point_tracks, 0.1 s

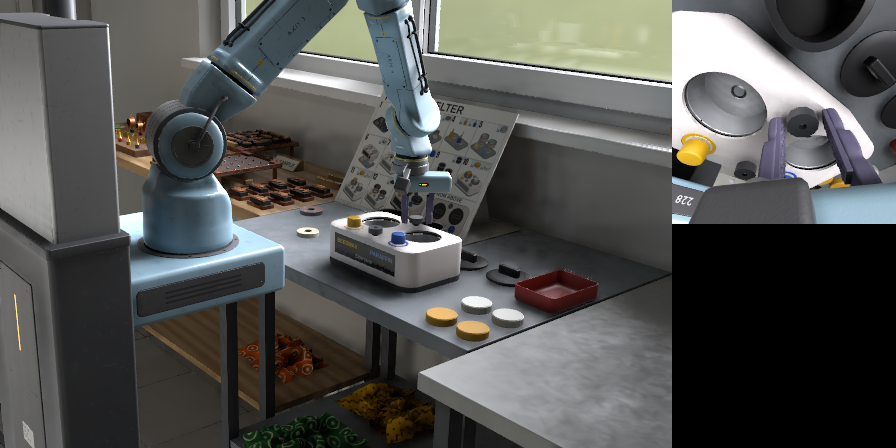R 138 -14 1623, -2 95 30, 100 2 -1, 34. Base. Camera 556, 2 -96 -29
0: (409.8, 154.4, 1.587)
1: (392.8, 215.2, 1.623)
2: (421.0, 215.9, 1.623)
base: (0.000, 0.000, 0.000)

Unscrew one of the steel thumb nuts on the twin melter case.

0: (409.8, 153.5, 1.594)
1: (394.7, 212.1, 1.644)
2: (420.0, 216.6, 1.617)
